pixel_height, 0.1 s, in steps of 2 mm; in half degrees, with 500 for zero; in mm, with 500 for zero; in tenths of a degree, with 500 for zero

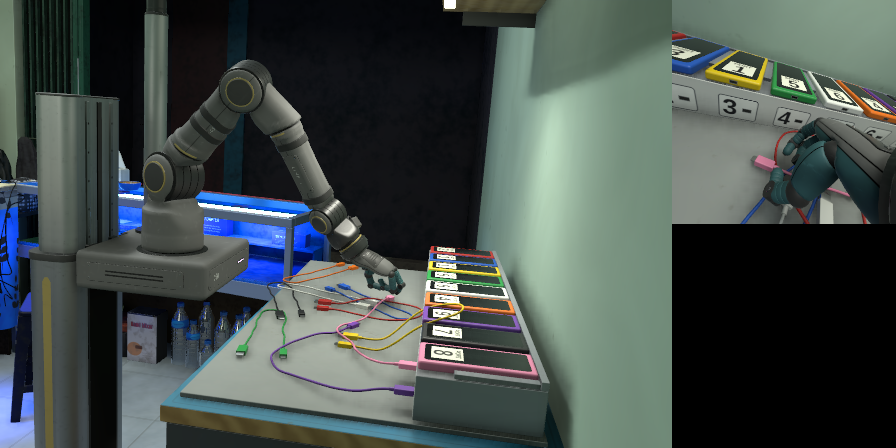R 132 369 1305, 23 90 38, 83 3 -56, 12, tips 15 22 90, 14 57 91, 5 37 62. Base. Camera 1250, 1 17 99, 100 -6 0

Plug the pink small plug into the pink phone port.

R388299431496500508499t499501500i500498500m500500500 B500500500
